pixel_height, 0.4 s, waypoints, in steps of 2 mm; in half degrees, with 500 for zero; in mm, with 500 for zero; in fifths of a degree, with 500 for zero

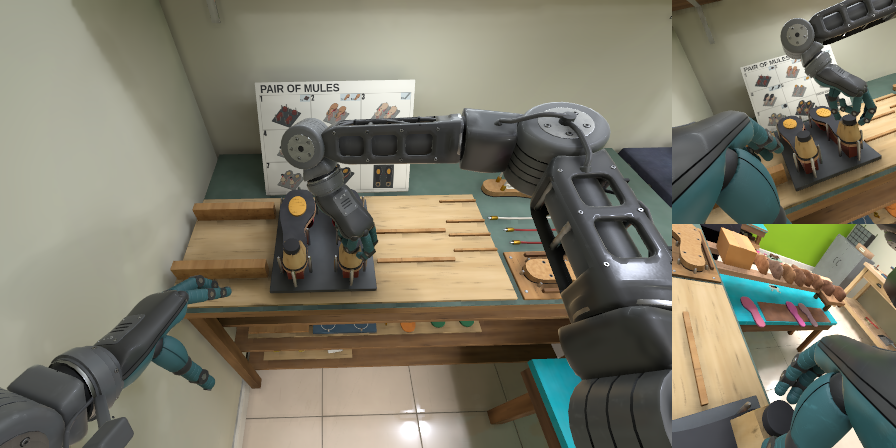R 34 503 370, -1 100 4, 69 3 -73, 43, tips 15 18 125, 24 76 126, 7 76 126, -10 40 63. L -166 415 151, 37 91 18, 2 18 -98, 96, tips 15 12 123, 21 -106 124, 4 -106 125, -13 -107 122. Head -46 50. Camera 1522, 0 77 64, 100 0 0

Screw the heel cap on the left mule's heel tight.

R351240510498500499501t500500500i500501500m500500500r500500502 L213333553 E501500
